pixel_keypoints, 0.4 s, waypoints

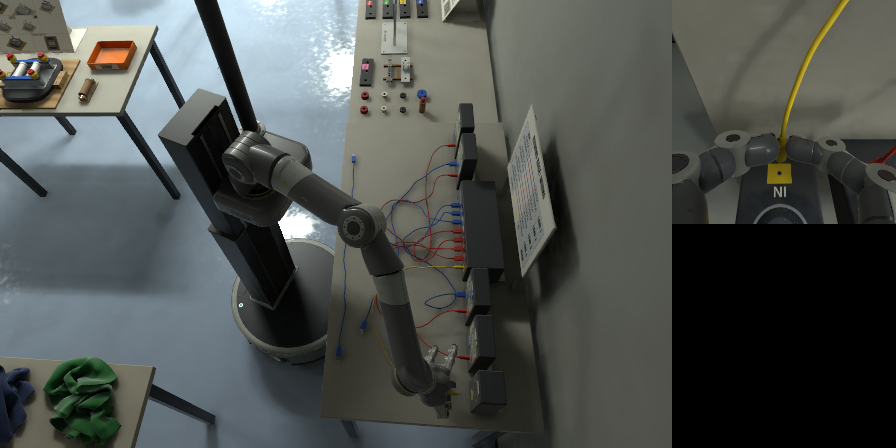R 329 498 1371, 51 43 75, 7 -89 46, 4, tips 0 -16 159, 30 125 156, 0 11 161, -30 126 156. Base. Camera 1507, -8 -51 -86

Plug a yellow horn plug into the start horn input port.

R604740498619754499618746496t500507495i500500500m500488493r500499501 B500500500
